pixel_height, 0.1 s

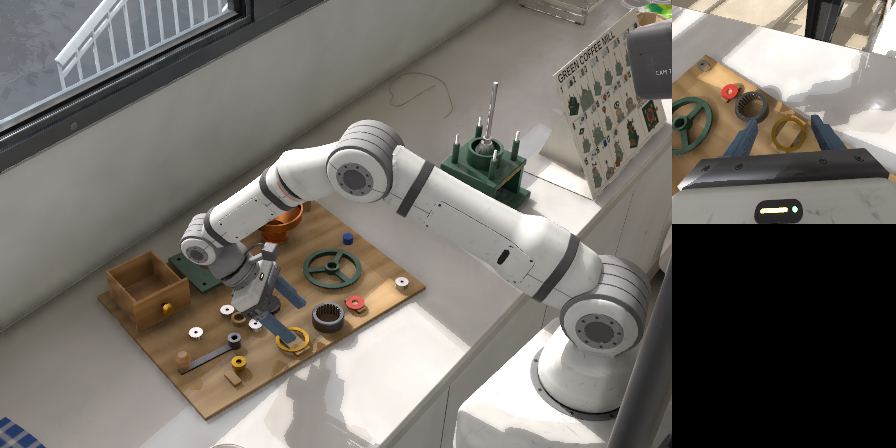R -56 1164 1144, 67 74 -11, -18 2 -98, 77. Base. Camera 1233, 1 64 77, 100 -2 0

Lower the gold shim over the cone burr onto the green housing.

R290323058500500501500 B500500500
